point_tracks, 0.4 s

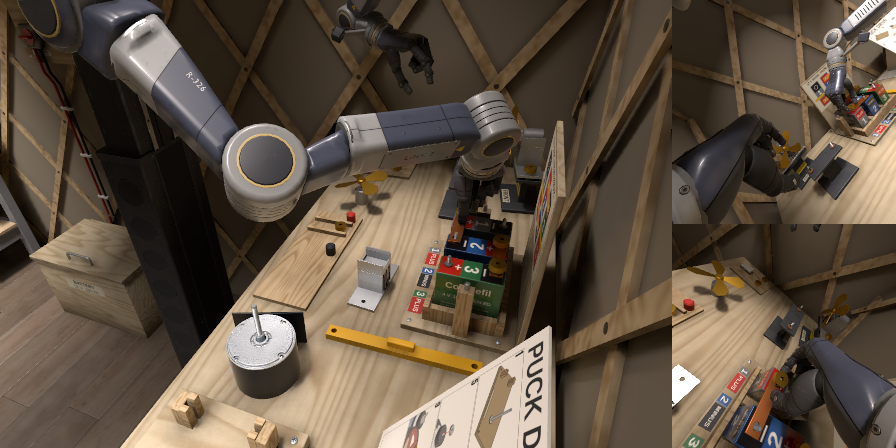R 229 -23 790, 4 82 57, 31 -55 78, 16, tips 15 25 124, 15 69 125, 6 43 74, -10 40 65, -21 39 59. L 182 -311 978, 41 90 17, -56 10 82, 31, tips 15 -15 125, 15 -78 125, 6 -43 74, -10 -41 66, -22 -39 59. Base. Camera 574, -5 -82 -57
0: (472.1, 148.4, 0.722)
1: (462.0, 215.4, 0.776)
2: (463.7, 204.9, 0.803)
3: (0.015, 0.025, 0.124)
4: (0.015, 0.069, 0.125)
5: (0.006, 0.043, 0.074)
6: (-0.010, 0.040, 0.065)
7: (-0.021, 0.039, 0.059)
10: (396.6, 29.9, 0.958)
11: (409.3, 86.6, 0.999)
12: (425.7, 78.3, 0.957)
13: (0.015, -0.015, 0.125)
14: (0.015, -0.078, 0.125)
15: (0.006, -0.043, 0.074)
16: (-0.010, -0.041, 0.066)
17: (-0.022, -0.039, 0.059)
base: (0.000, 0.000, 0.000)

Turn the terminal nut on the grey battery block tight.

0: (472.1, 147.3, 0.721)
1: (465.2, 214.3, 0.776)
2: (460.7, 203.5, 0.805)
4: (0.015, 0.068, 0.125)
6: (-0.010, 0.040, 0.066)
7: (-0.021, 0.040, 0.059)
10: (396.7, 30.0, 0.958)
11: (409.5, 86.6, 0.999)
12: (425.8, 78.4, 0.958)
15: (0.006, -0.044, 0.074)
16: (-0.010, -0.041, 0.065)
17: (-0.021, -0.039, 0.059)
